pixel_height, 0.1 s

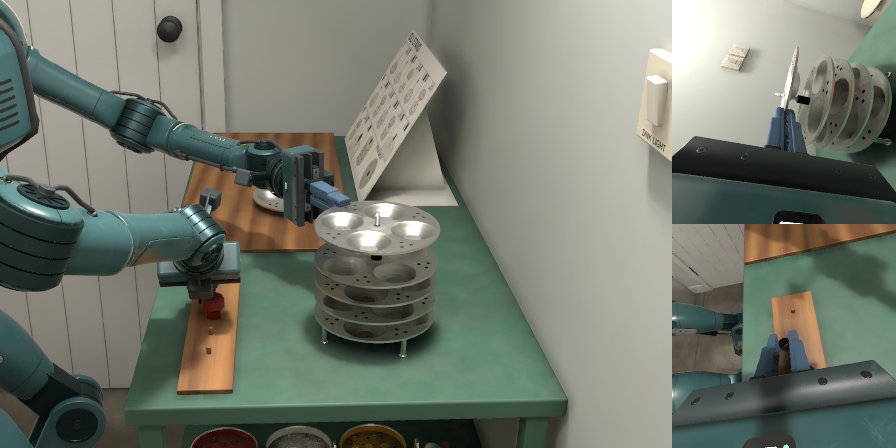R -188 592 1134, -8 71 70, 99 -1 13, 15. L 13 464 1144, 58 -1 -82, 2 100 0, 3. Base. Camera 628, 1 40 92, 100 -2 0

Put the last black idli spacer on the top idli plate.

R202285036500500500485 L340206162500501500497 B500500500
